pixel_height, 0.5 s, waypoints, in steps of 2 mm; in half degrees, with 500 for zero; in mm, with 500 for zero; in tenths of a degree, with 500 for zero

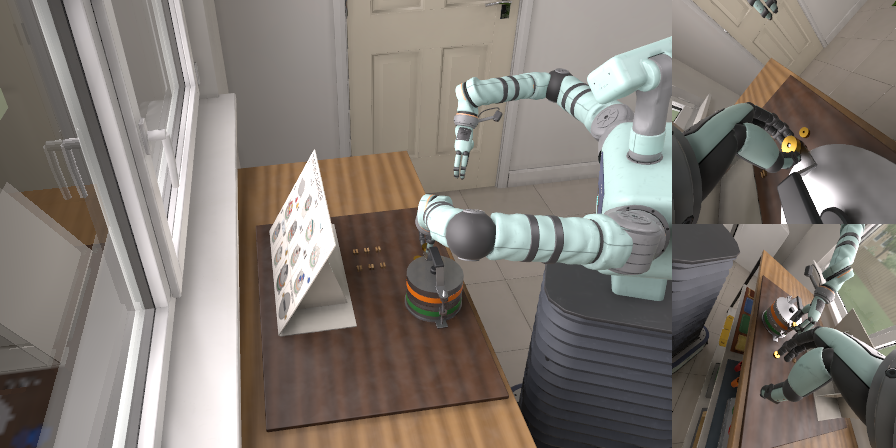R 305 939 1461, -1 100 0, -38 0 -92, 48, tips 13 9 105, 20 69 106, 5 69 105. L 187 1024 1240, 0 100 -1, 13 -1 -99, 18, tips 12 -23 104, 20 -55 105, 5 -54 106. Base. Camera 1954, -3 61 80, 100 4 0

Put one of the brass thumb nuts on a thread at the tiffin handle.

R461168508500500500501t500500500m500500500 L426245465500603499485t501491498i500504499m500504498 B500500500
